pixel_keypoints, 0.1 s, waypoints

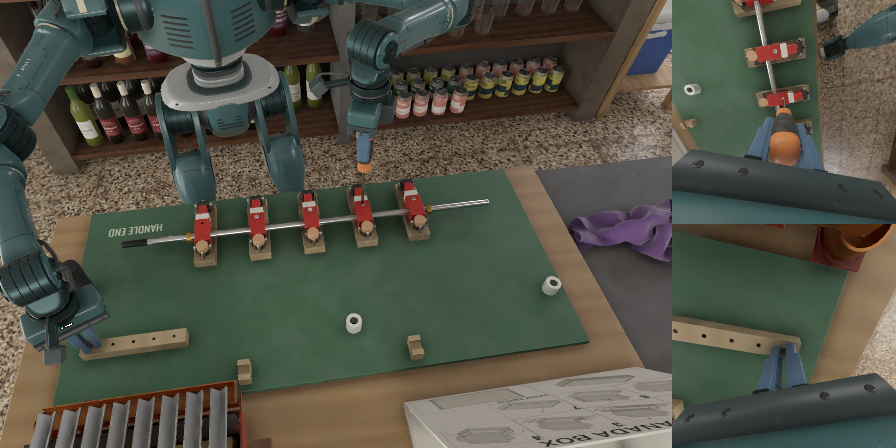R -425 206 840, 0 62 78, -84 42 -33, 8. L 54 -140 894, 0 62 78, 24 -76 60, 29. Base. Camera 1655, 0 -62 -79

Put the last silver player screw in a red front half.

R218617478256664480244673483 L533307504534384491524391517 B500500500
